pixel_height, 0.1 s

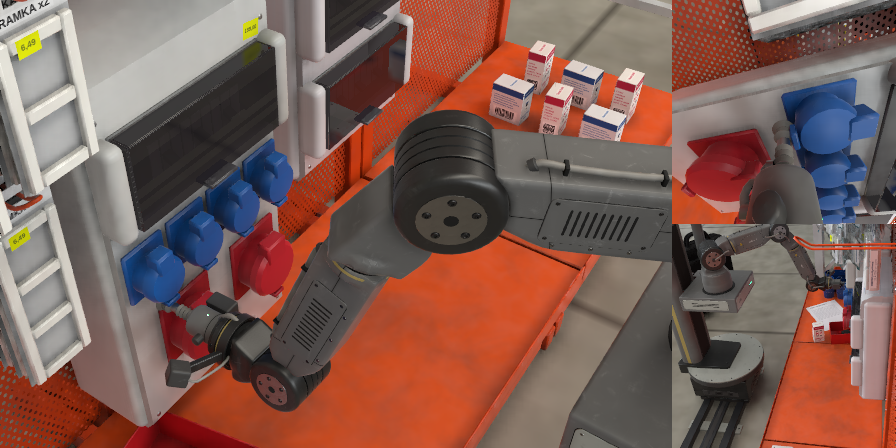R -214 792 734, -83 0 55, 0 -100 0, 40. Base. Camera 1164, 0 67 74, 100 0 0

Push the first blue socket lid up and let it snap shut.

R172302380 B500500500
